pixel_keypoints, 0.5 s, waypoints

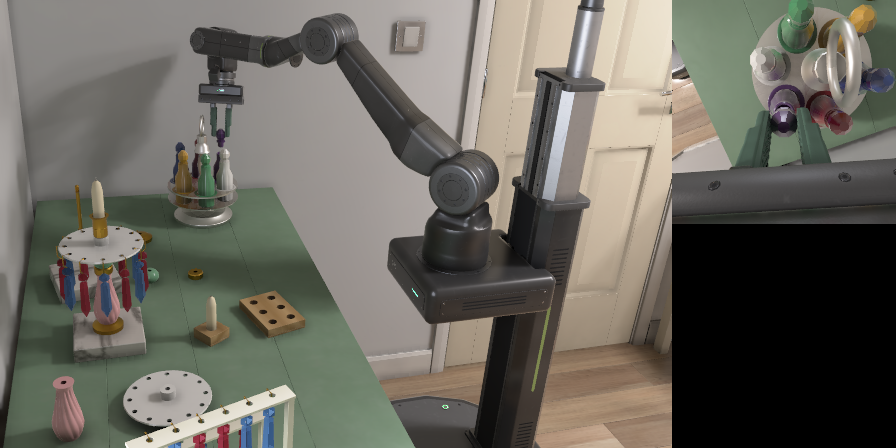R -297 -237 1972, -5 98 18, -100 -5 -2, 23. Base. Camera 867, 6 -90 -43

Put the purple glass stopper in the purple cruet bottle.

R386299504388370503380369504 B500500500
